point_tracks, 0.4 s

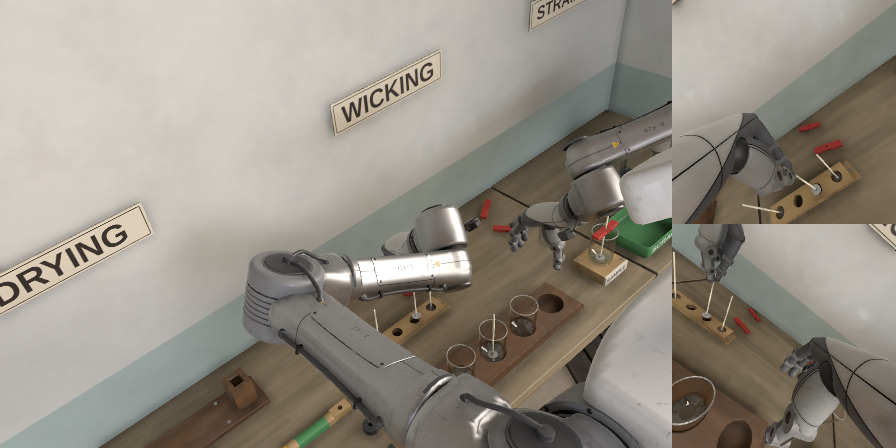R 416 63 1259, 14 76 63, -61 -44 66, 79, tips 11 3 134, 25 98 136, 7 98 135, -11 100 131. L 153 109 1235, 14 76 64, 61 44 -66, 0, tips 17 -40 135, 18 -56 136, 7 -47 78, -11 -43 69. Base. Camera 1040, -14 -76 -64
0: (539.2, 208.4, 1.183)
1: (555.2, 264.6, 1.227)
2: (515.5, 242.2, 1.292)
3: (0.011, 0.003, 0.134)
4: (0.025, 0.098, 0.136)
5: (0.007, 0.098, 0.135)
6: (-0.011, 0.100, 0.131)
10: (406.2, 232.5, 1.158)
11: (413.4, 279.0, 1.228)
12: (406.7, 274.1, 1.241)
13: (0.017, -0.040, 0.135)
14: (0.018, -0.056, 0.136)
15: (0.007, -0.047, 0.078)
16: (-0.011, -0.043, 0.069)
base: (0.000, 0.000, 0.000)

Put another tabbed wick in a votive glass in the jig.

0: (549.0, 181.3, 1.255)
1: (563.5, 235.3, 1.299)
2: (525.6, 215.3, 1.364)
5: (0.007, 0.099, 0.135)
10: (432.4, 205.0, 1.099)
11: (438.4, 255.5, 1.169)
12: (431.0, 250.6, 1.182)
13: (0.017, -0.042, 0.134)
14: (0.018, -0.053, 0.135)
